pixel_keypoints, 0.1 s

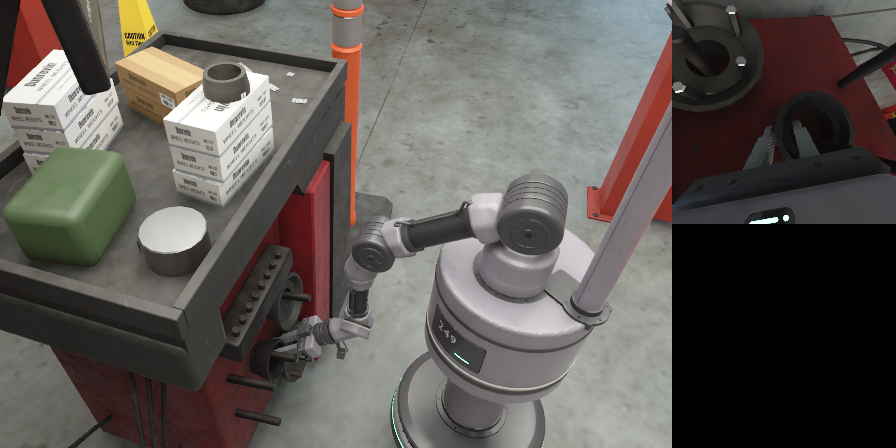R -170 350 1536, -86 33 38, -8 65 -75, 32. Camera 1686, 1 -72 -69

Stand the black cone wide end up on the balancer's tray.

R475667500440679492439687508
